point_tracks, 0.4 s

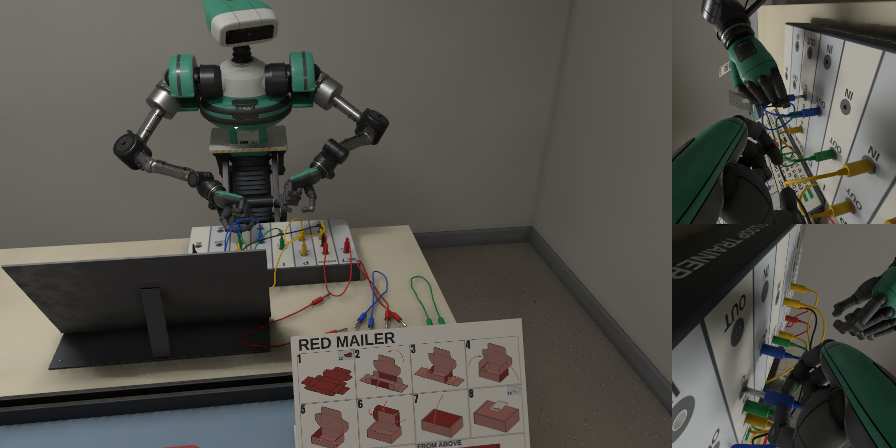R -275 25 1672, 14 83 -54, 99 -11 8, 2, tips 17 34 106, 18 57 108, 6 45 63, -10 43 56, -22 42 51. L -113 -30 1667, -4 93 -35, 100 3 -3, 14, tips 17 -26 106, 17 -67 107, 6 -43 74, -10 -40 66, -22 -39 60. Base. Camera 924, 0 -88 -48
0: (236.7, 197.7, 1.737)
1: (234.9, 232.0, 1.671)
2: (242.7, 231.1, 1.673)
3: (0.017, 0.034, 0.106)
4: (0.018, 0.057, 0.108)
5: (0.006, 0.045, 0.063)
6: (-0.010, 0.043, 0.056)
7: (-0.022, 0.042, 0.051)
10: (298.2, 174.5, 1.709)
11: (301.4, 212.8, 1.666)
12: (289.5, 212.5, 1.668)
13: (0.017, -0.026, 0.106)
14: (0.017, -0.067, 0.107)
15: (0.006, -0.043, 0.074)
16: (-0.010, -0.040, 0.066)
17: (-0.022, -0.039, 0.060)
base: (0.000, 0.000, 0.000)

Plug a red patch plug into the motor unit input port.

0: (236.8, 199.4, 1.739)
1: (235.3, 233.7, 1.674)
2: (242.5, 232.9, 1.675)
3: (0.018, 0.042, 0.102)
4: (0.020, 0.049, 0.103)
5: (0.006, 0.044, 0.063)
7: (-0.021, 0.041, 0.051)
10: (298.1, 174.5, 1.709)
11: (301.4, 212.8, 1.666)
12: (289.5, 212.4, 1.667)
15: (0.006, -0.044, 0.075)
17: (-0.021, -0.039, 0.060)
